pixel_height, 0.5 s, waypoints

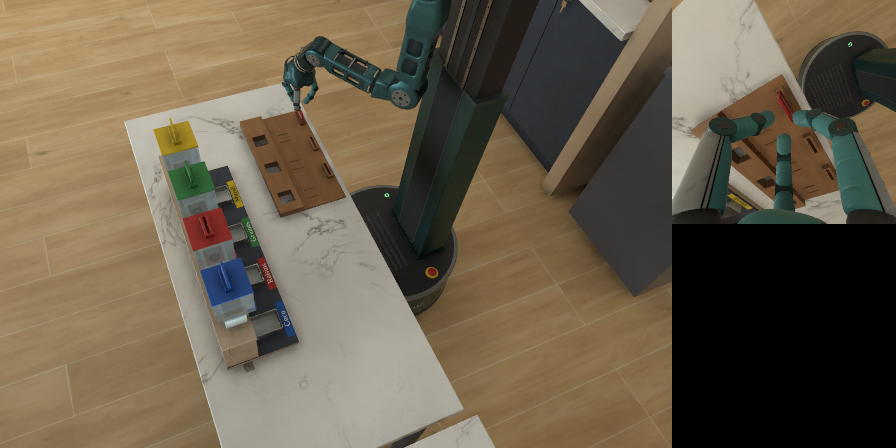R -37 1257 1287, 0 100 0, 80 0 -60, 26, tips 0 -22 153, 19 11 153, -19 11 153. Base. Camera 1347, 5 83 55, 100 -6 0

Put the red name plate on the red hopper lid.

R298110045499501500499t500500500i500500500m500500500 B500500500
